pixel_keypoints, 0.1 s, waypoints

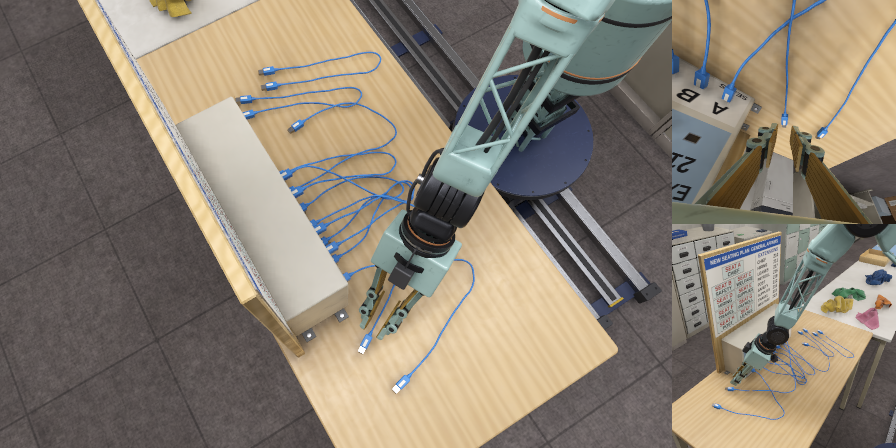R 80 190 997, -27 70 66, 84 51 -20, 26. Camera 1093, -2 -33 -94

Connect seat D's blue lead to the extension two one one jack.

R553603529524650525543668525
